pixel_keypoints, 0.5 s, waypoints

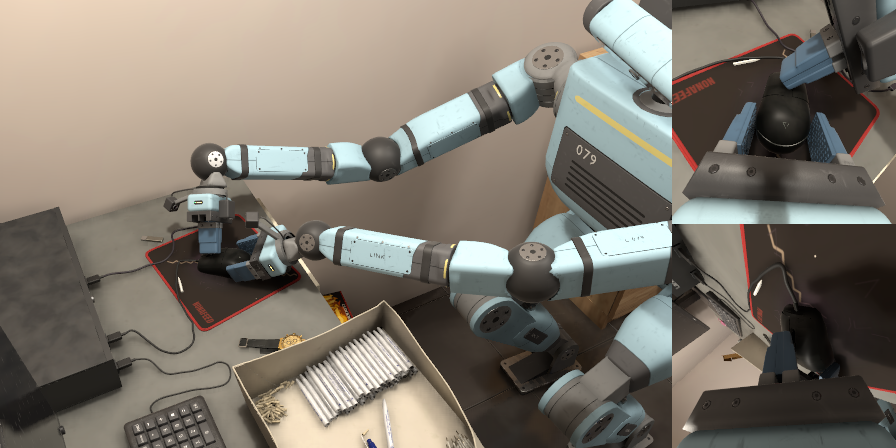R -252 48 1371, 2 100 -7, 29 6 95, 0. L -190 72 1376, -87 24 42, 18 -66 73, 64. Camera 1009, 2 -74 -67

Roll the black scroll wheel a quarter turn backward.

R372437494370526494375526494 L455532500413524508397582492
